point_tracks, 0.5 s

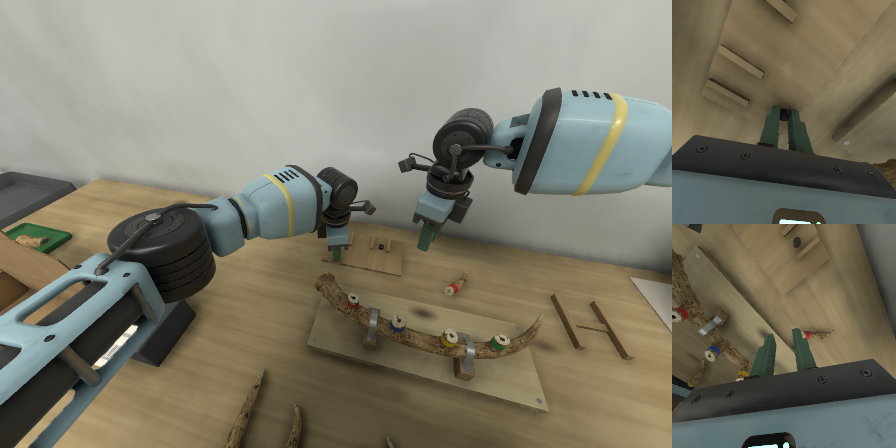R 185 32 486, 0 75 66, 63 -52 58, 24. L 0 79 641, 0 74 67, 10 67 -74, 13. Base. Head 0 42. Camera 1368, 0 -74 -67
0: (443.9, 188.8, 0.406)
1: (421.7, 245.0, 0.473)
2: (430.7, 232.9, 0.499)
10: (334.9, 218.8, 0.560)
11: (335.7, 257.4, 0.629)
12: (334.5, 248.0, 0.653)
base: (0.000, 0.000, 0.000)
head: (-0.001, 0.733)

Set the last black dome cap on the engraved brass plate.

0: (399.4, 191.1, 0.522)
1: (389.3, 237.0, 0.586)
2: (392.1, 225.4, 0.618)
10: (331.7, 208.0, 0.534)
11: (332.7, 247.8, 0.606)
12: (332.0, 242.1, 0.621)
